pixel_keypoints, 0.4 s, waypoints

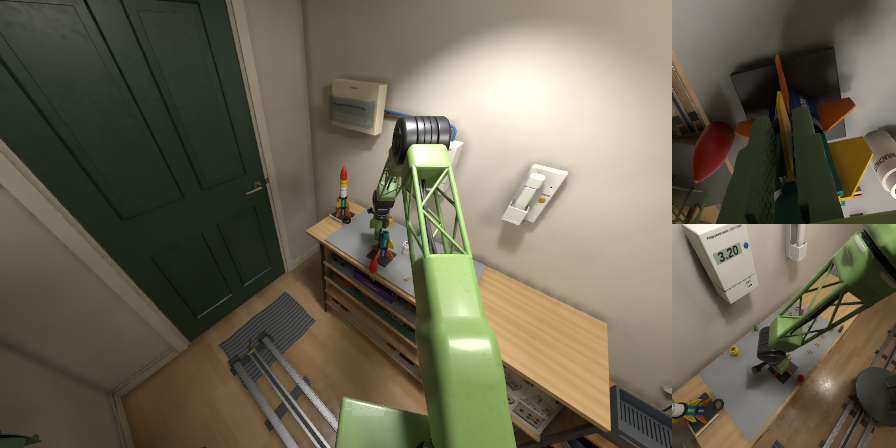R 220 72 1192, 0 78 63, 67 -47 58, 14. Base. Camera 931, 0 -78 -63

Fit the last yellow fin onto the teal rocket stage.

R543491497 B500500500
